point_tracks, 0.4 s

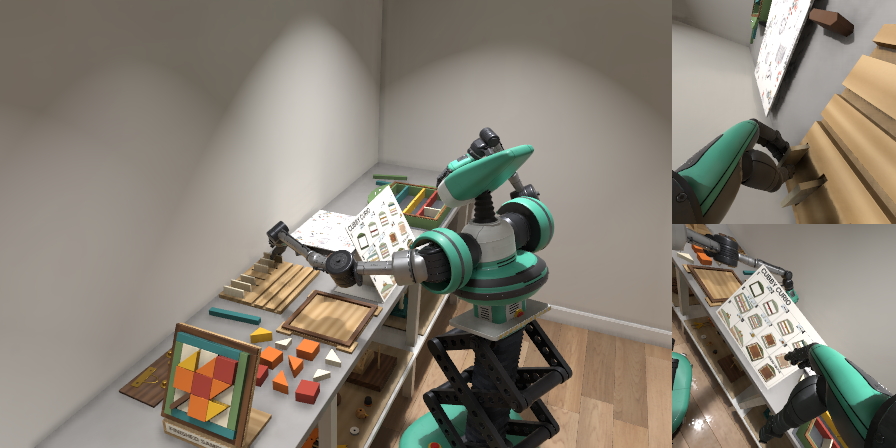R 443 -125 2063, 1 90 43, -100 0 2, 96, tips 15 -12 123, 21 106 124, 4 106 125, -13 107 122, -28 104 102. L -242 126 2172, -47 67 57, -42 40 -82, 4, tips 16 -37 124, 23 -57 124, 7 -55 126, -10 -41 57, -21 -40 53. Base. Camera 1089, 0 -90 -43
0: (457.9, 158.0, 2.012)
1: (471.1, 188.9, 2.062)
2: (439.5, 189.0, 2.065)
3: (0.015, -0.012, 0.123)
4: (0.021, 0.106, 0.124)
5: (0.004, 0.106, 0.125)
6: (-0.013, 0.107, 0.122)
7: (-0.028, 0.104, 0.102)
10: (285.6, 235.1, 2.104)
11: (271.0, 257.0, 2.162)
12: (274.1, 254.2, 2.182)
13: (0.016, -0.037, 0.124)
14: (0.023, -0.057, 0.124)
15: (0.007, -0.055, 0.126)
16: (-0.010, -0.041, 0.057)
17: (-0.021, -0.040, 0.053)
base: (0.000, 0.000, 0.000)

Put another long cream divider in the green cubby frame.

0: (458.0, 157.9, 2.012)
1: (471.2, 188.9, 2.062)
2: (439.5, 189.0, 2.065)
10: (286.5, 223.3, 2.079)
11: (272.1, 245.5, 2.140)
12: (274.7, 243.2, 2.156)
13: (0.015, -0.043, 0.122)
14: (0.023, -0.056, 0.124)
15: (0.006, -0.050, 0.123)
16: (-0.011, -0.042, 0.057)
17: (-0.021, -0.041, 0.051)
